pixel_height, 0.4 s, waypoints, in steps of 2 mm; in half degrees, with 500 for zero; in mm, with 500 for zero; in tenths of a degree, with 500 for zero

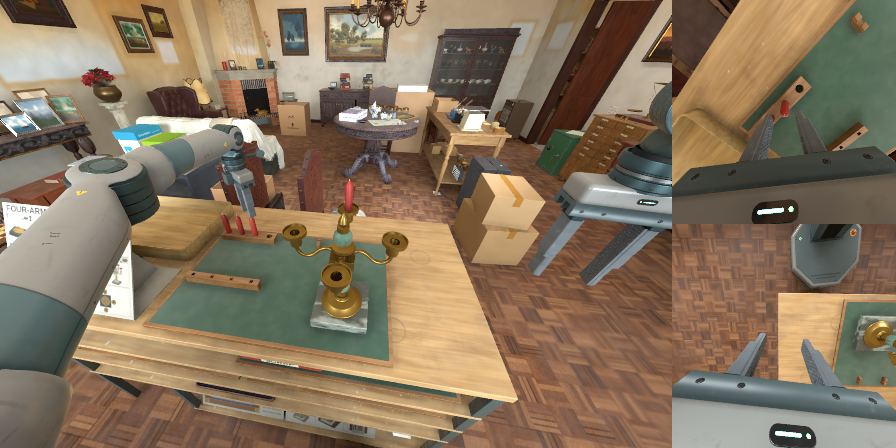R 391 297 259, 0 100 0, -96 0 28, 66. L -318 454 680, 0 100 1, 68 0 -73, 42. Base. Camera 1445, 0 60 80, 100 0 0

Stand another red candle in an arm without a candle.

R562269574 L252222467500500500500 B500500500
